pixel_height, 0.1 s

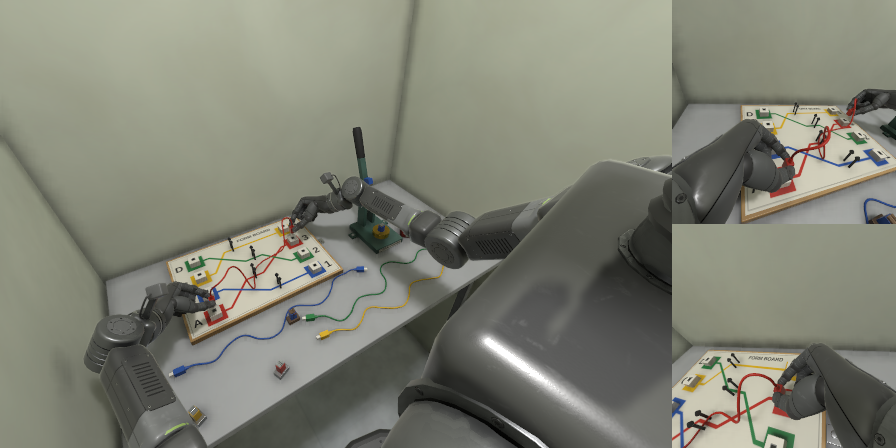R -120 595 726, -62 64 -44, -53 7 85, 3, tips 15 33 124, 16 57 126, 7 44 66, -10 42 59, -21 41 54. L -289 597 451, 61 66 43, 55 2 -83, 1, tips 15 -36 125, 16 -59 125, 7 -45 63, -11 -43 56, -22 -42 51. Base. Camera 674, 1 63 78, 100 -1 0

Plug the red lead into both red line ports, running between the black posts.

R293225078499499499497t501506498i501495498m500500500r500499500l500500500 L208300076499500500499t502488496i502513495m500500500r500501500l500500500 B500500500
